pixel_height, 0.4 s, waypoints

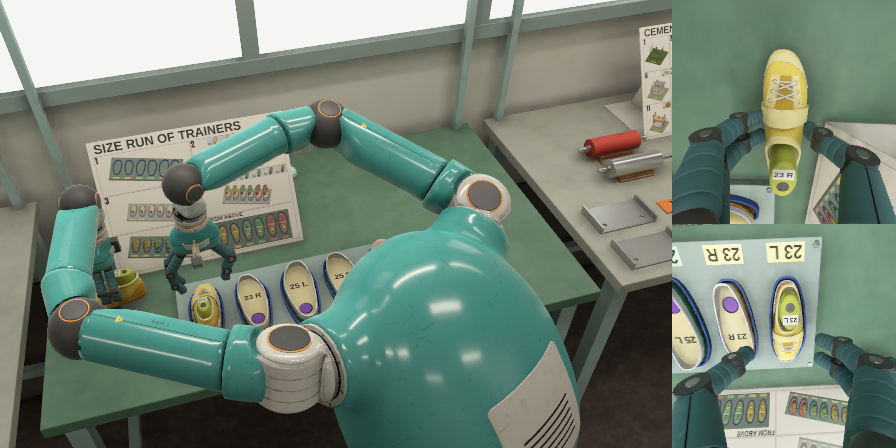R -277 890 825, -3 100 0, -96 -2 -28, 67, tips 0 -43 145, 12 42 147, -12 41 147. L -492 976 884, 0 100 1, -27 -1 96, 37, tips 0 28 145, 12 -27 147, -12 -26 146. Base. Camera 1015, -1 67 74, 100 2 0

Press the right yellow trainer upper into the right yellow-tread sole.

R218226185503484501501i500501500m500501500 L124275073500519501483t500466485i500527490m500526490 B500500500
